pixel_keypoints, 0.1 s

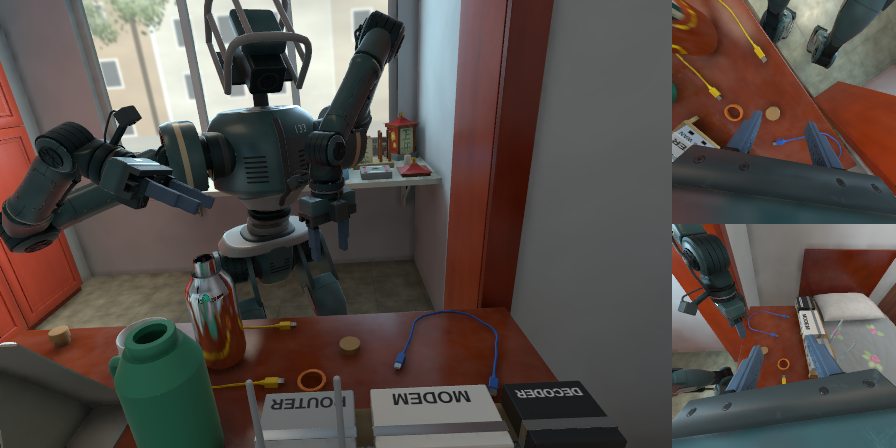R -214 -33 568, 91 40 9, 3 15 -99, 60. L -12 53 757, 4 92 39, 77 -28 57, 60. Base. Camera 533, -6 -93 -37

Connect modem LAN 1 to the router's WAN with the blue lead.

R293441515 L491471512
